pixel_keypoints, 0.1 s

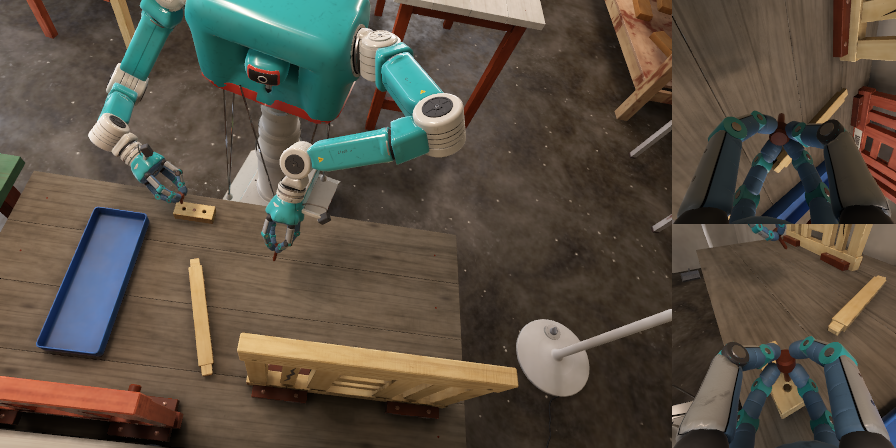R -388 -75 1057, 72 67 17, -69 66 29, 16, tips 0 -14 122, 16 0 123, 0 16 122, -14 0 123. L -137 50 980, -28 86 43, 54 52 -67, 10, tips 0 11 122, 17 0 123, 0 -12 122, -8 0 122. Base. Camera 1026, 14 -47 -87

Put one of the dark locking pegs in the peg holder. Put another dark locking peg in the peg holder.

R305408510347453510342462506t500507496i487500494m502489495r511499495 L452462500442534503438527497t501486491i475500485m504523484r512500493 B500500500
